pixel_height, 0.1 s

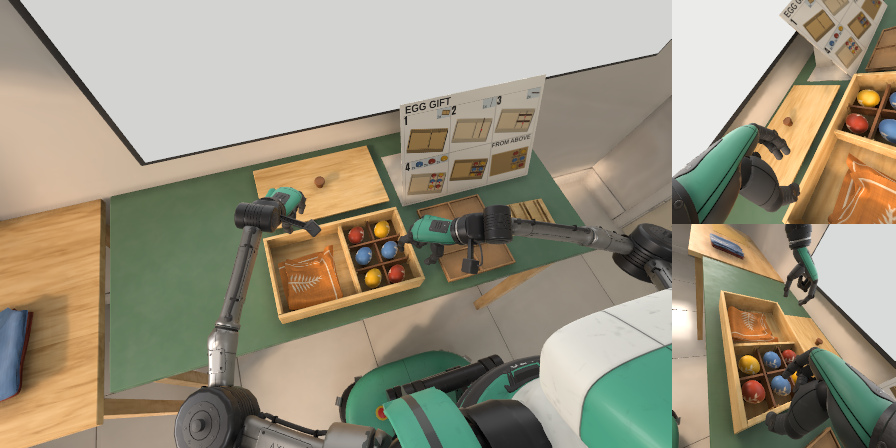R 199 786 325, -12 99 -10, -89 -6 46, 35, tips 16 12 124, 15 80 126, 7 43 71, -10 42 61, -21 39 56. L -96 758 404, 1 100 2, -27 2 -96, 42, tips 15 -18 124, 24 -75 125, 7 -75 125, -10 -40 66, -21 -39 60. Base. Camera 909, 1 89 46, 100 -1 0

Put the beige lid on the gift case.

R431241130505501495498t499503500i500500500m499501502r500499504l500501503 L301202141503487501501t500500500r500500500l500500500 B500500500
